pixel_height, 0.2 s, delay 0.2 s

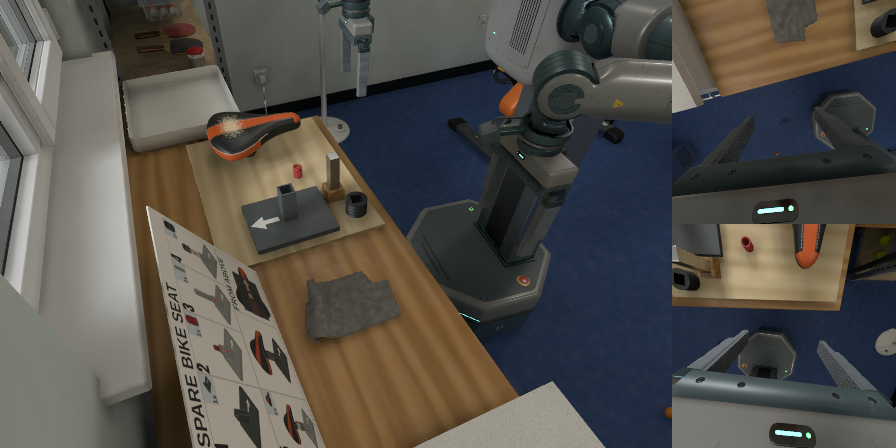R 45 541 1068, 0 100 0, -27 0 96, 128. L 293 527 511, -1 100 0, -28 0 96, 111. Base. Camera 747, 0 72 70, 100 0 0

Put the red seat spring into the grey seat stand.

R352078205500500500500 L516255142499499499486 B500500500
